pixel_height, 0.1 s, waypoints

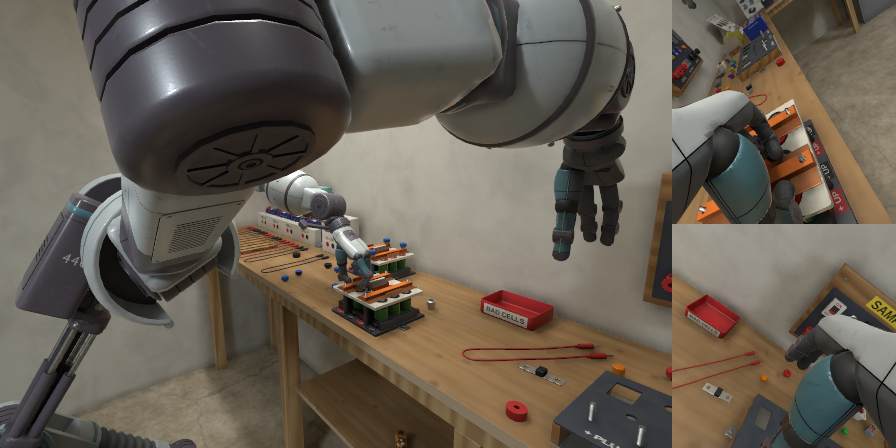R 376 152 551, 0 100 0, 78 0 62, 119, tips 21 -14 152, 30 130 154, 6 130 155. L 45 384 968, 7 100 -6, -64 9 77, 17, tips 25 -31 133, 26 -83 135, 9 -54 84. Base. Camera 464, -1 20 98, 100 3 0

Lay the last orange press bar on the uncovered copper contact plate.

R579240312m500500500 L355284084499499499505t500504502i500499500m500500507 B500500500
